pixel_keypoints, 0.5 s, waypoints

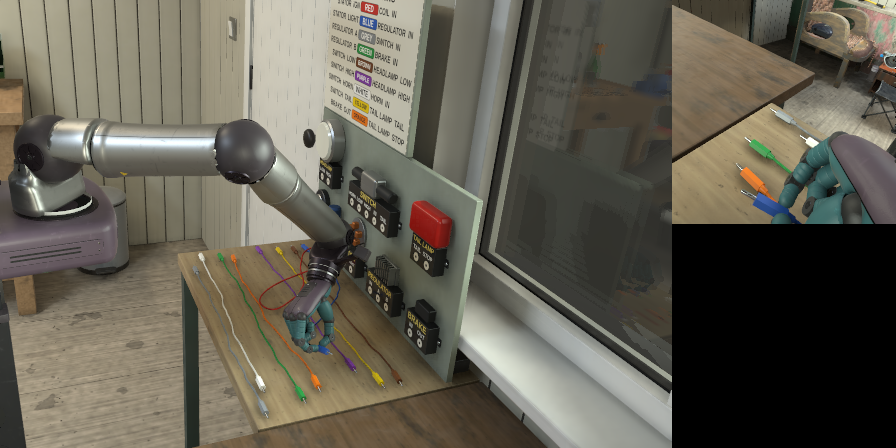R -35 244 1236, 20 98 3, -72 17 -67, 1, tips 18 34 106, 19 54 108, 6 44 67, -10 41 60, -22 40 54. Base. Camera 742, 7 -92 -39

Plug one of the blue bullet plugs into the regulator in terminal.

R468554519490635533486642530t500504498i501495497m500501496r500502497l500502497 B500499500
